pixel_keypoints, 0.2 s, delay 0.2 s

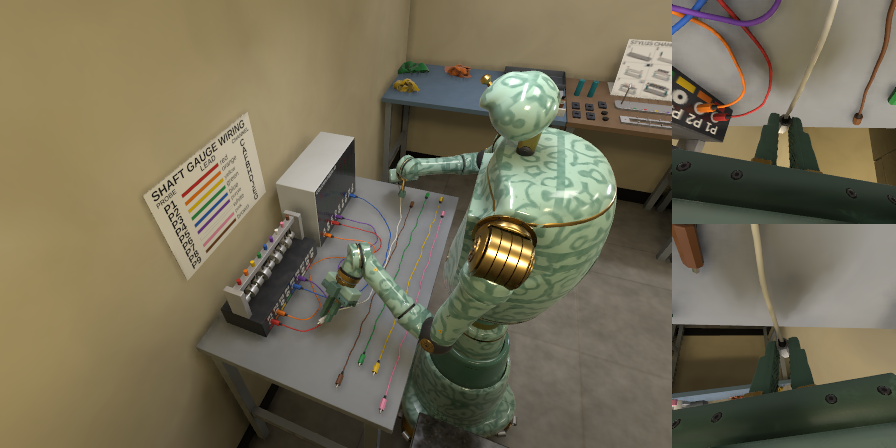R 264 -183 1555, -2 12 99, -100 8 -3, 13. L -28 271 1086, -45 86 23, 63 49 -60, 13. Base. Camera 1014, -5 -73 -68

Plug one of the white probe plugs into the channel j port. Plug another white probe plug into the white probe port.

R562419493553430493548432490 L506566517485611535483603529 B500500500
